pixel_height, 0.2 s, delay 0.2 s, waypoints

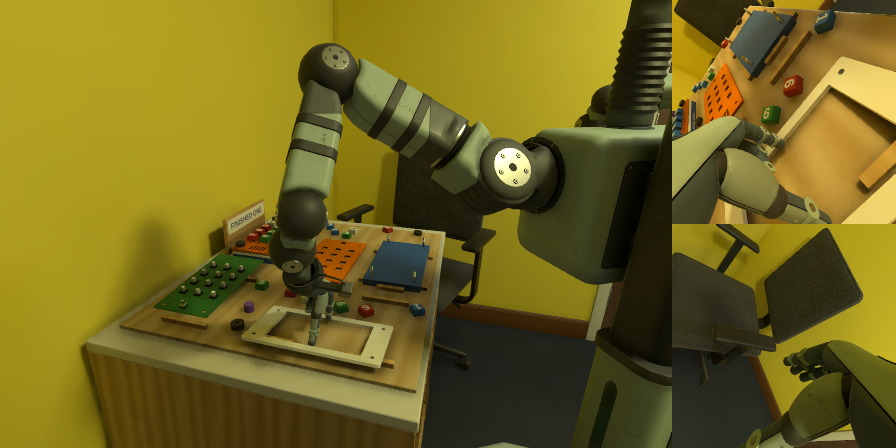R 605 268 1073, 0 100 0, -13 0 99, 81, tips 13 -10 103, 18 89 104, 3 90 105, -11 90 102. L -28 403 590, -3 100 -8, -30 -9 -95, 52, tips 13 5 105, 13 -83 106, 6 -37 62, -8 -34 56. Base. Camera 433, 0 33 94, 100 0 0

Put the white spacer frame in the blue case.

R547186165500499500500 L320324033499499499528t500533482i500467479m500500500r500500501 B500501500
